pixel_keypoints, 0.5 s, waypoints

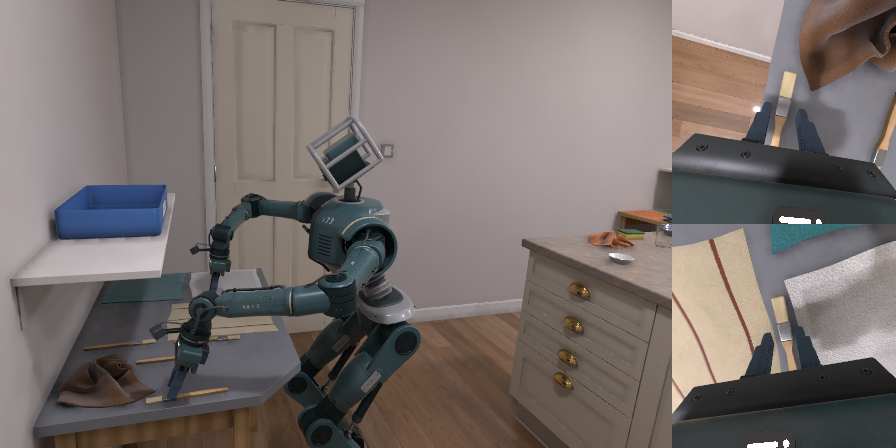R -434 233 1622, -21 96 17, -29 -23 93, 31. L -376 378 1063, -39 92 10, -32 -24 92, 34. Base. Camera 1426, 4 -97 -24

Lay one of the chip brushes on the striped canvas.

R382556503377607506377601499 L354685503336744500335762506 B500500500
